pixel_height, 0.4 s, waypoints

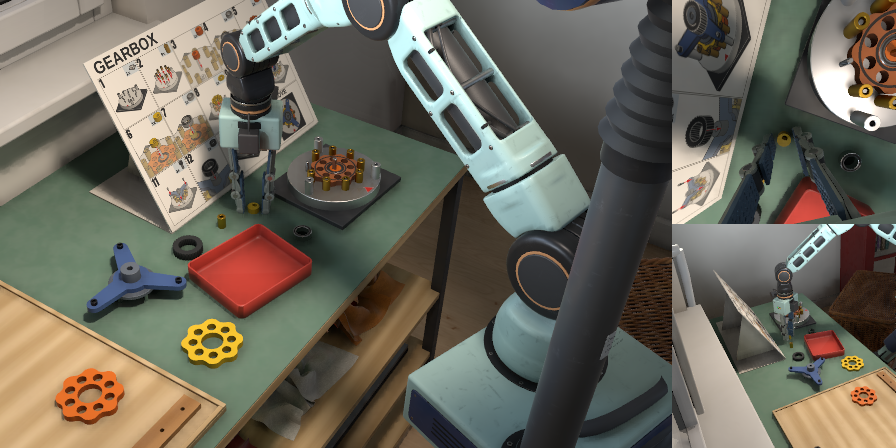R -108 880 1135, -1 100 0, 100 1 -2, 29. Base. Camera 903, 2 63 77, 100 -4 0

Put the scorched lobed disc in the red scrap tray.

R252186051500500500540 B500500500
